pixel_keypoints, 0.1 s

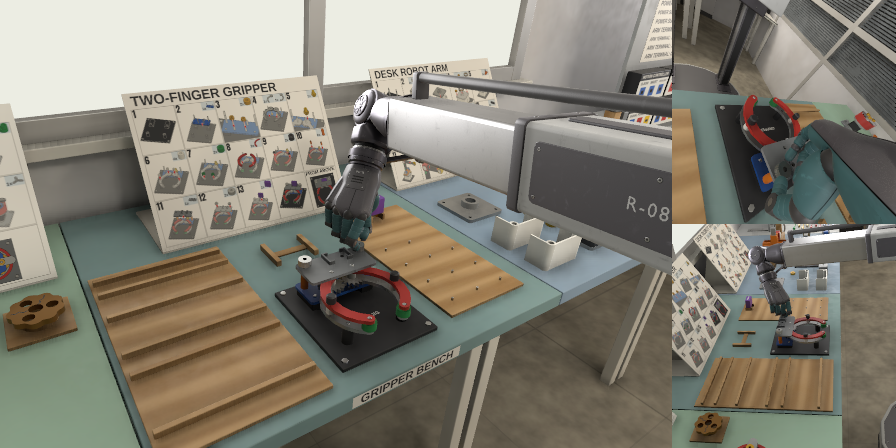R 37 39 860, -5 88 48, -37 43 -83, 9, tips 17 28 104, 17 68 105, 6 36 87, -9 32 78, -18 32 70. Base. Camera 510, 5 -88 -48

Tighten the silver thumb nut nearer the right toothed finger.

R526436500523528497519538503t501504500i501495500m499500500r500499499l501500500 B500500500
